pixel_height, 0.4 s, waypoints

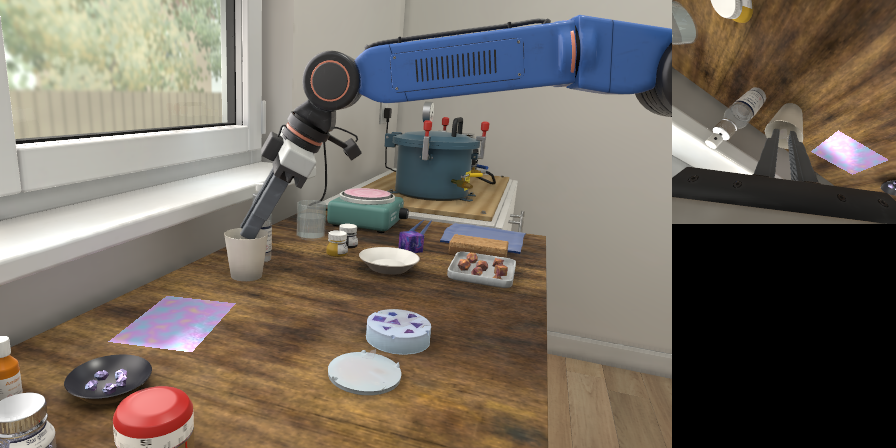R -133 228 817, -48 87 8, 16 18 -97, 17. Camera 314, 1 26 97, 100 -4 0

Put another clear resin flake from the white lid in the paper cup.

R249226087500500500506
